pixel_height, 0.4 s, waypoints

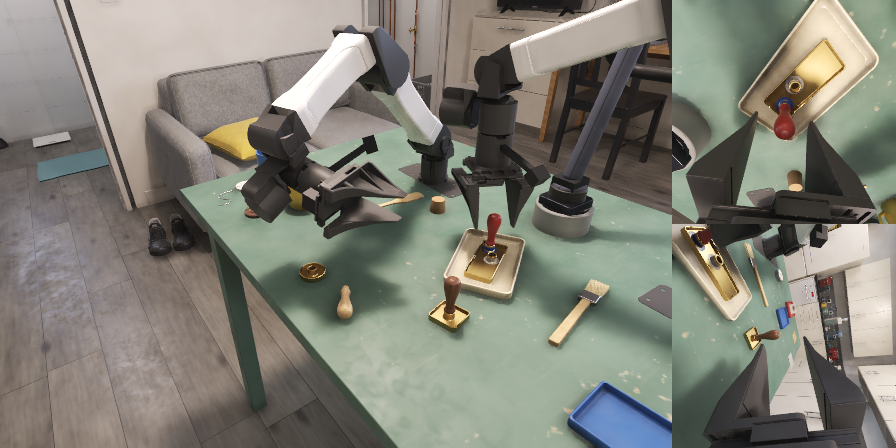R 77 319 589, 76 23 -60, 12 -97 -22, 45. L 252 385 638, 0 100 -6, -100 0 -2, 60. Camera 450, -3 51 86, 100 5 0

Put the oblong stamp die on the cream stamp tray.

R395204131500500500499 L499203100499500499508
